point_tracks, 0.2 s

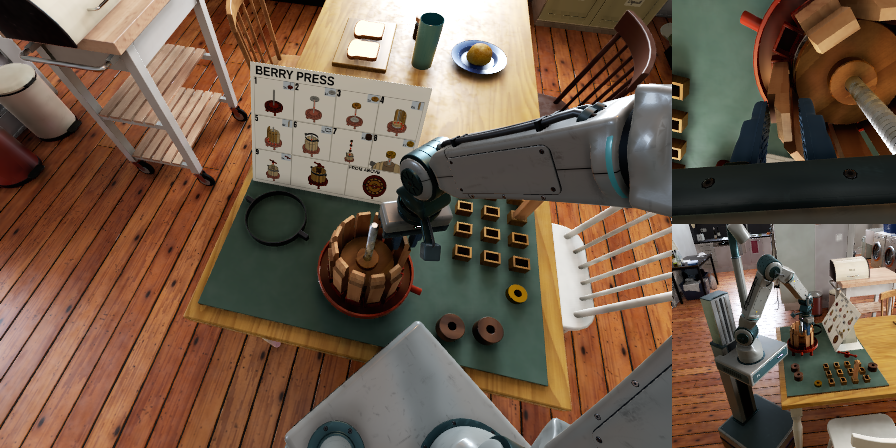R 133 34 635, 1 48 88, -99 13 -6, 24. Base. Head 52 61. Camera 763, 0 -49 -87
0: (415.9, 208.5, 0.530)
1: (414.1, 239.2, 0.636)
2: (392.2, 242.1, 0.634)
base: (0.000, 0.000, 0.000)
head: (0.911, 1.062)

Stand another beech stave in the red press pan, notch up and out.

0: (419.0, 201.5, 0.512)
1: (416.6, 234.2, 0.619)
2: (394.1, 237.3, 0.616)
